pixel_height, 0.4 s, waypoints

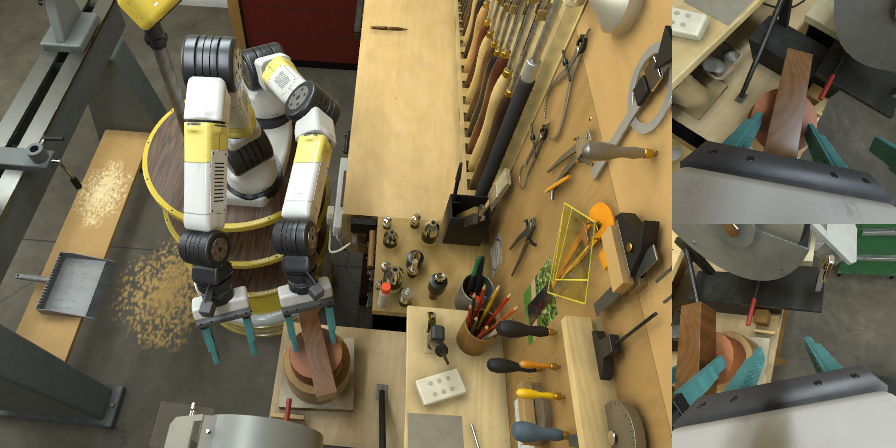R -215 1103 382, 14 86 -50, -96 0 -26, 69. L -47 1134 419, 13 85 -52, -97 0 -24, 74. Camera 1335, 0 84 54, 100 0 0

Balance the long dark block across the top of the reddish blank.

R234351233 L305295286500500500499
